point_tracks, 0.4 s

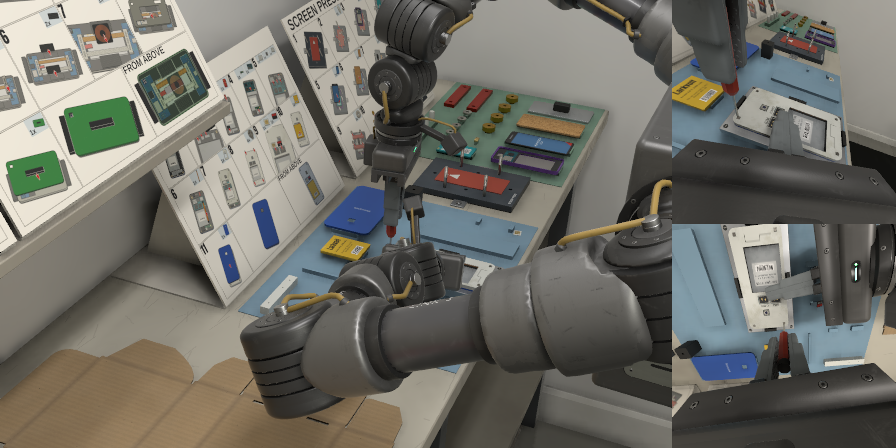R 82 -15 1516, -4 87 49, -28 46 -84, 14. L 137 54 1536, 19 -5 98, 97 15 -19, 0. Base. Camera 823, 4 -87 -49
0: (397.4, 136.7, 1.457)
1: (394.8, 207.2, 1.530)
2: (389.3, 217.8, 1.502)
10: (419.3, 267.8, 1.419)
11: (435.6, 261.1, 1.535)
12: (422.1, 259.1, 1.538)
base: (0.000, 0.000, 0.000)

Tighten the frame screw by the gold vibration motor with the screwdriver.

0: (397.4, 135.6, 1.457)
1: (388.1, 208.5, 1.523)
2: (395.9, 214.5, 1.508)
10: (418.8, 270.4, 1.421)
11: (434.9, 265.0, 1.537)
12: (421.4, 262.9, 1.540)
